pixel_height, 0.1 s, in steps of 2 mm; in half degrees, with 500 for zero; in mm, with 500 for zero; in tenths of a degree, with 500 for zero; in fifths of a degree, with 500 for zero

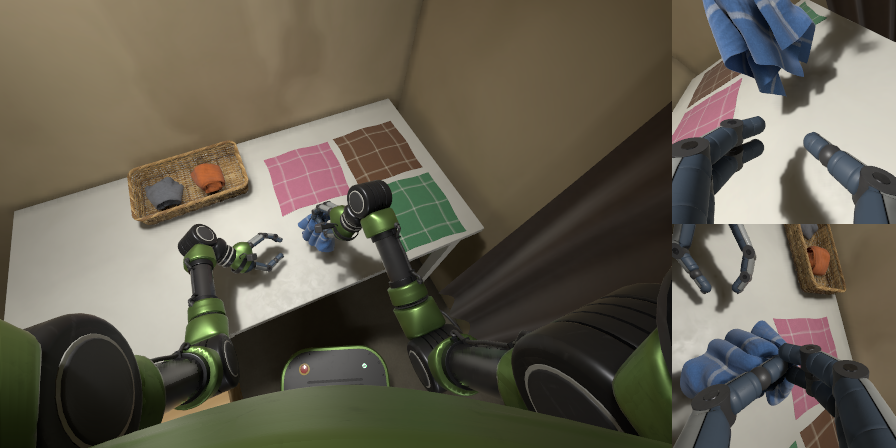R -49 734 408, -59 64 49, -14 -68 72, 0, tips 0 -6 143, 12 4 145, -12 7 146. L -183 858 368, 77 45 45, 15 56 -82, 35, tips 0 26 145, 12 -25 147, -12 -25 147. Base. Head -3 62. Camera 1724, 0 88 47, 100 0 0

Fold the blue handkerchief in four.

R318215500504500501500t500501500i500500500m500496498 L276248433503502497505t500503500i500497500m500498500 B500500500
